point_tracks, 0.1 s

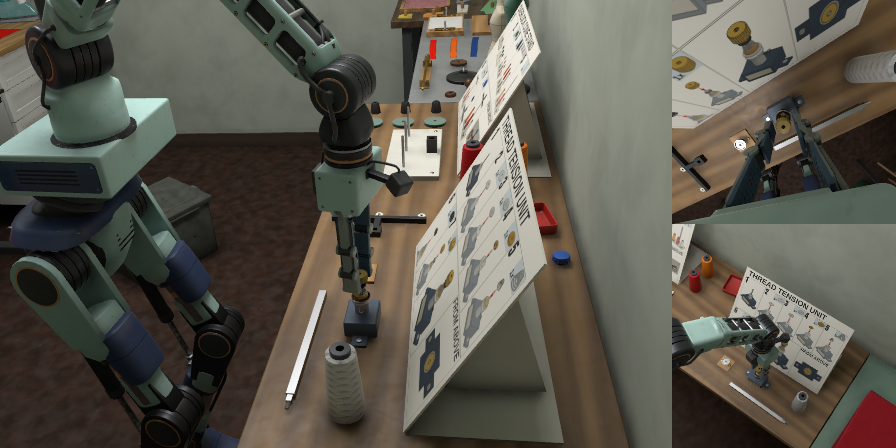R 31 69 950, 8 85 52, -40 50 -77, 33. Base. Camera 654, -8 -85 -52
0: (350.8, 198.3, 0.888)
1: (363.1, 259.9, 0.970)
2: (349.3, 280.3, 0.929)
base: (0.000, 0.000, 0.000)

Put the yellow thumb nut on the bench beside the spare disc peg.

0: (350.8, 198.5, 0.887)
1: (370.2, 262.5, 0.963)
2: (342.1, 277.9, 0.936)
